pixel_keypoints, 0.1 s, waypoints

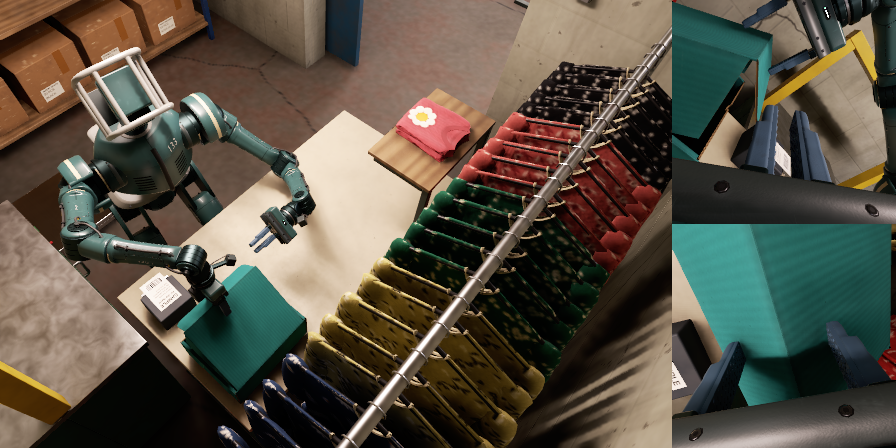R -326 218 1358, 11 63 77, 74 46 -49, 72. L -235 65 1450, -65 63 -42, -57 -77 -28, 13. Base. Camera 1501, 3 -54 -84

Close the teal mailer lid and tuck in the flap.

R369582500372604499391629502 L448493501416525501423538501 B500500500
